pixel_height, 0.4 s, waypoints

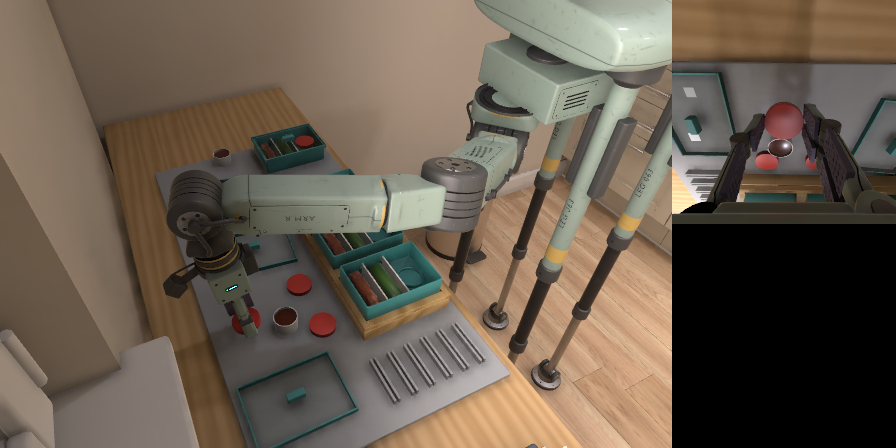R -152 647 487, 11 99 4, -43 1 90, 46. Base. Camera 715, 0 67 74, 100 0 0

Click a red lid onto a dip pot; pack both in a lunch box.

R270308065500500500492 B500500500
